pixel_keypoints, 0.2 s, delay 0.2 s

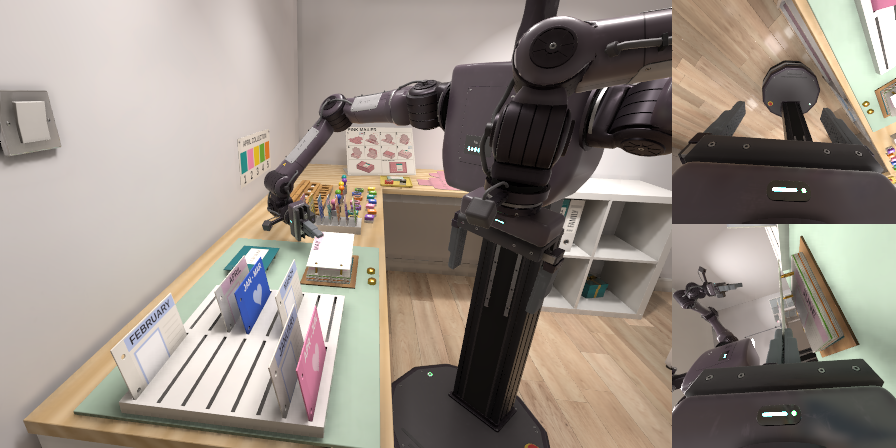R -49 34 963, 62 45 -64, 0 82 57, 1. L 221 79 484, 3 86 52, -61 -39 69, 110. Base. Camera 465, 3 -93 -36

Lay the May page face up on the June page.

R459497506482523510482528504 L673470500615550500700619500 B500500500
